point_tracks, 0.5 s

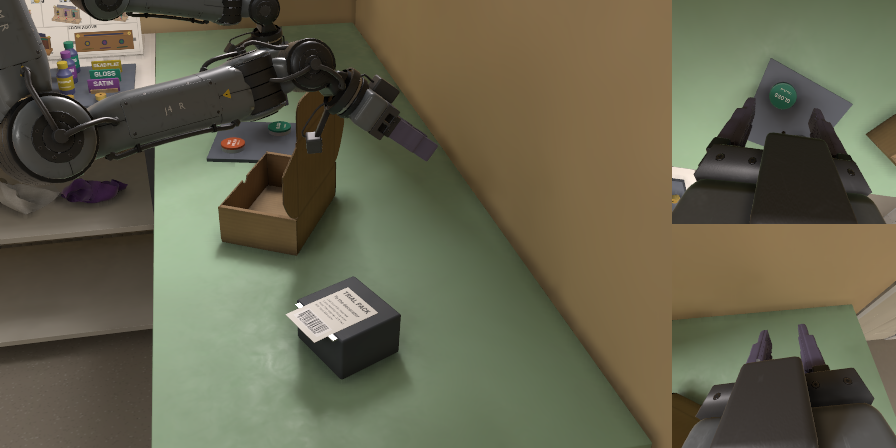R 124 -117 1092, 80 47 37, 20 38 -90, 40. L -135 -303 1729, 13 82 56, 25 52 -82, 78. Camera 1637, 1 -84 -54
0: (355.0, 99.5, 1.048)
1: (413.6, 137.6, 1.119)
2: (425.8, 149.0, 1.065)
10: (267.8, 43.6, 1.661)
11: (281.1, 100.9, 1.689)
12: (273.3, 84.9, 1.769)

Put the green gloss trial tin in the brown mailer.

0: (355.1, 99.4, 1.048)
1: (413.7, 137.5, 1.119)
2: (425.9, 148.9, 1.065)
10: (268.9, 75.9, 1.701)
11: (280.1, 128.1, 1.744)
12: (275.5, 117.7, 1.793)
